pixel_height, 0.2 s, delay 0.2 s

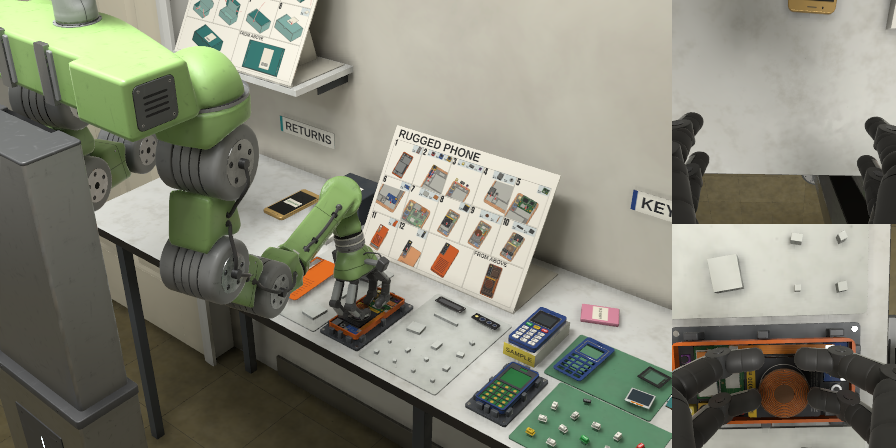R 29 1045 1427, 19 97 -16, -66 0 -75, 21, tips 18 -21 129, 18 15 127, -18 26 131, -18 -26 131. L -316 913 1819, 0 100 0, 75 0 -66, 126, tips 18 74 147, 18 -74 147, -18 -74 147, -18 74 147. Base. Camera 1077, -2 50 86, 100 3 0

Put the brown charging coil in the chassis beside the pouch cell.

R366315023500500501499t500500500i500500500m500490496r500510496 L214172164500500500500 B500500500
